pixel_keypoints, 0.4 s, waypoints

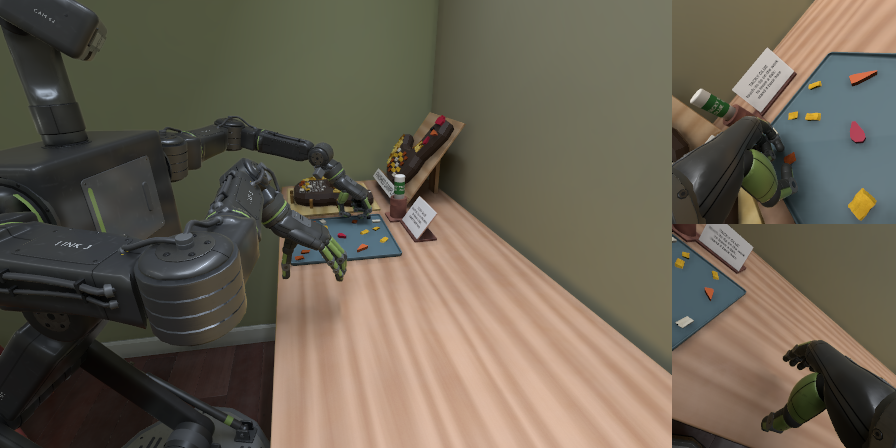R -47 94 708, 3 91 41, 100 -6 5, 88, tips 15 -5 124, 21 98 125, 4 98 126, -12 99 122, -28 99 105. L 58 -16 1115, 2 91 42, -98 -7 21, 10, tips 18 -29 106, 18 -64 108, 6 -44 74, -10 -40 66, -22 -39 59. Base. Camera 461, -4 -91 -41

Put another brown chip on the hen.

R472486500t500500500i500500500m500501499r500500500l500501500 L517444508515498506521498508t499495500i500505500m500500499r500500500l500500500 B500500500
